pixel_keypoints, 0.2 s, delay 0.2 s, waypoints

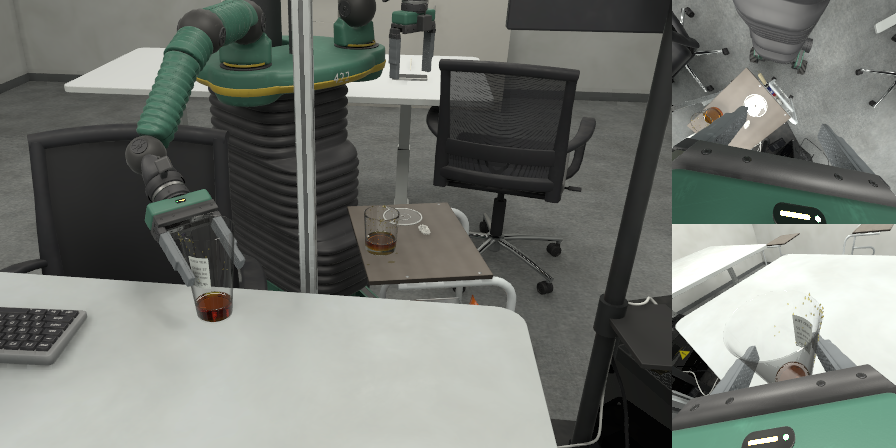R -201 72 1052, 54 75 -39, -78 27 -56, 81. L 188 -386 1602, 0 90 44, 74 -29 61, 110. Base. Camera 1390, 0 -90 -44

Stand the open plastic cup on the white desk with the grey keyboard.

R345485501411548509342584494 L576196500590264500556275499 B500500500
